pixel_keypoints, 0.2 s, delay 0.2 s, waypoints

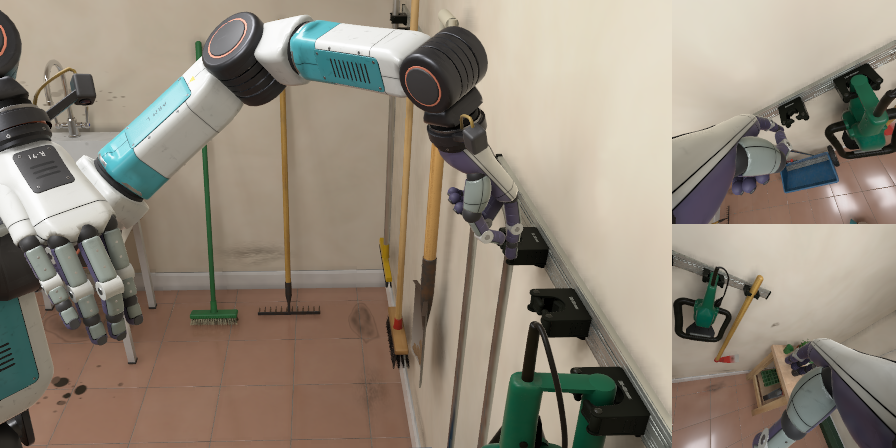R -214 60 590, 0 88 47, 73 32 -61, 93, tips 15 -10 122, 21 103 119, 4 105 123, -13 105 119, -28 101 98. L 157 25 815, -29 88 37, -89 -12 -43, 0, tips 33 -78 94, 29 -111 116, 5 -29 74, -8 -26 68, -19 -28 64. Camera 1910, 0 -88 -47

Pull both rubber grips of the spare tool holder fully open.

R231413501 L683433520638565507648566512t500500500i500499500m500500500r500500500l501499500
